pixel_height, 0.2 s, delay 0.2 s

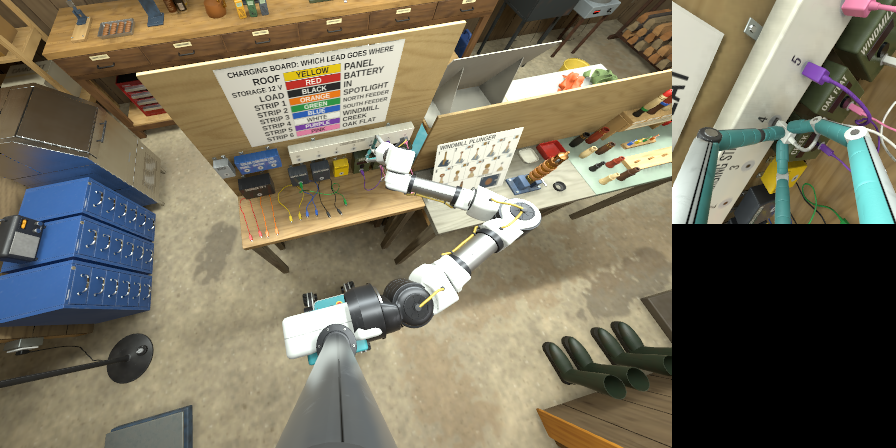R 161 801 684, -17 67 72, 17 74 -65, 8, tips 0 -5 196, 12 4 198, -12 5 198. Base. Camera 1048, 0 93 38, 100 0 0

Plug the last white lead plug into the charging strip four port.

R372147247t500510496i477489490m523488490 B500500500
